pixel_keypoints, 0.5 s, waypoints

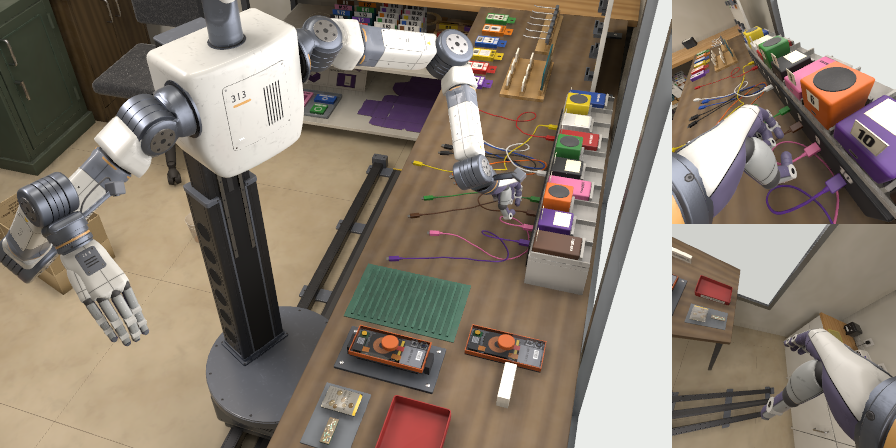R -359 147 1175, 7 75 66, 67 46 -58, 96, tips 15 -12 123, 21 106 124, 4 106 125, -13 107 122, -28 104 102. L 451 -32 1757, 38 78 49, -49 62 -61, 13, tips 17 -27 106, 17 -66 108, 6 -44 74, -10 -40 65, -21 -39 59. Base. Camera 1237, -6 -75 -66

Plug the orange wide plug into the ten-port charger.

R267552500271601500305656500 L650371540649439535660434526t500500500i500500500m500500500r500500500l500500500
